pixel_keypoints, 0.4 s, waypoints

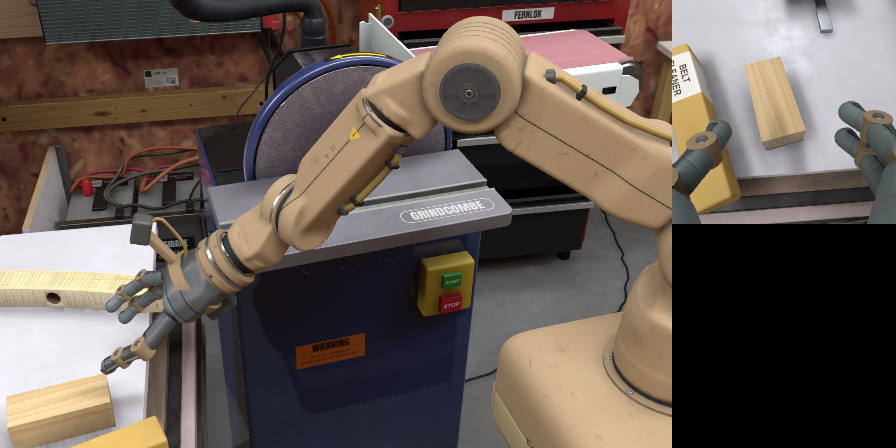R -217 110 794, -81 53 25, -11 -55 83, 66, tips 0 -41 122, 10 40 123, -10 40 123. Camera 629, -1 -84 -55

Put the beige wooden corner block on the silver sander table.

R355603494260749491263648489t500500500i500500500m500500500
